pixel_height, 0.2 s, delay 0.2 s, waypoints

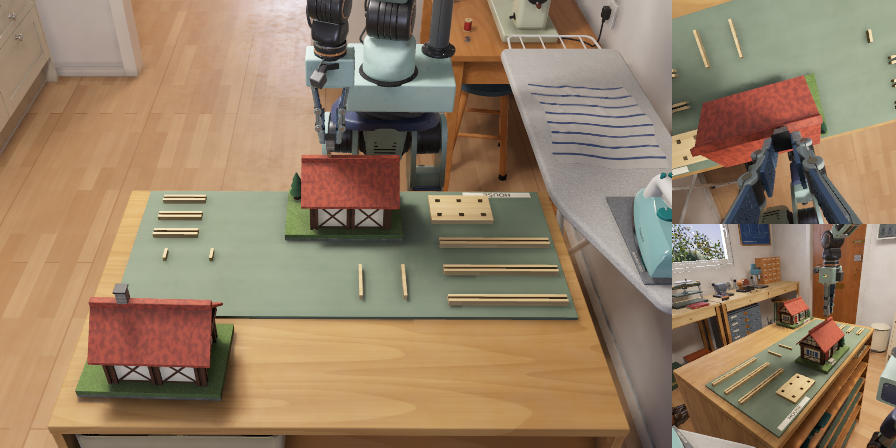R -14 828 1241, -1 100 -2, -100 -1 1, 21. Base. Camera 1069, 0 66 75, 100 0 0

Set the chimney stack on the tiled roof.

R329134234500500501495 B500500500
